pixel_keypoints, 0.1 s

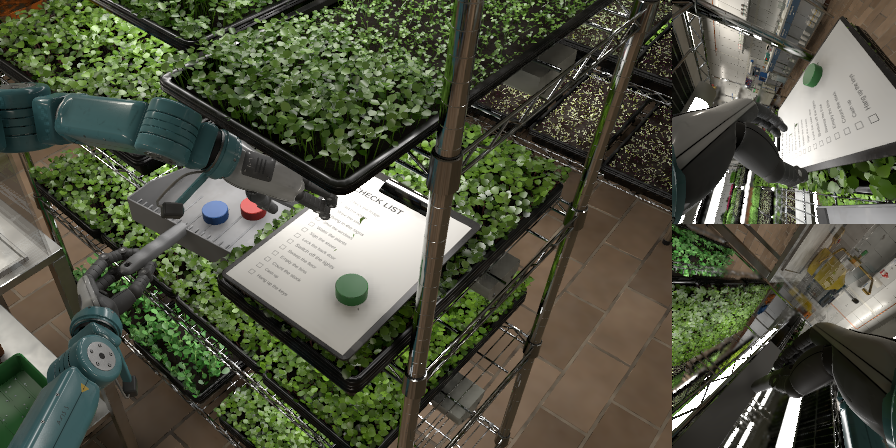R -294 61 1048, 54 -52 66, -84 -29 46, 12, tips 15 32 124, 21 56 125, 4 63 125. L -54 -22 986, 28 36 89, -94 -6 32, 66, tips 15 -6 125, 21 -87 125, 4 -87 125. Camera 812, 0 -72 -69

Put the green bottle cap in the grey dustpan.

R244631500310562503301556497t501513496i499498499m501488495 L448460461447506467508515465t500501500i500500500m500500500
